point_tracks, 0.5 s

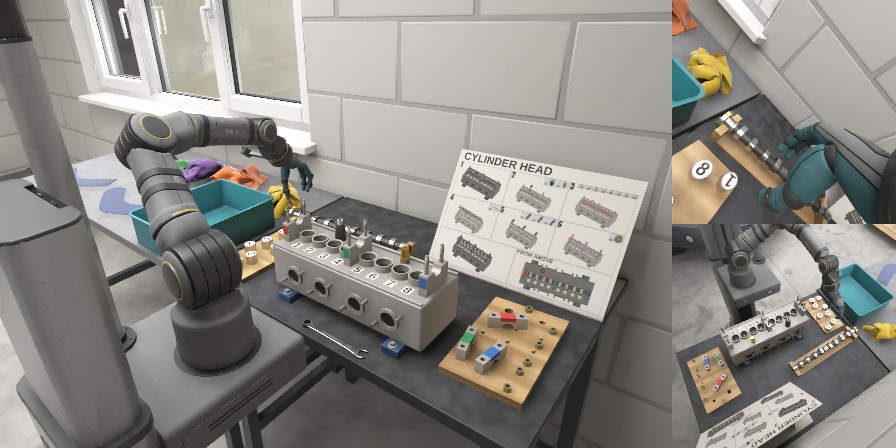R -104 -88 1271, 6 90 44, 66 -37 66, 50, tips 13 8 104, 20 71 106, 5 71 105. Base. Camera 1433, -5 -90 -44
0: (291.2, 146.4, 1.219)
1: (286.3, 194.3, 1.248)
2: (305.2, 185.7, 1.294)
3: (0.013, 0.008, 0.104)
4: (0.020, 0.071, 0.106)
5: (0.005, 0.071, 0.105)
base: (0.000, 0.000, 0.000)

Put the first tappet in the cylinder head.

0: (293.1, 179.0, 1.270)
1: (288.0, 224.3, 1.300)
2: (306.0, 215.1, 1.347)
3: (0.013, 0.009, 0.104)
5: (0.005, 0.070, 0.105)
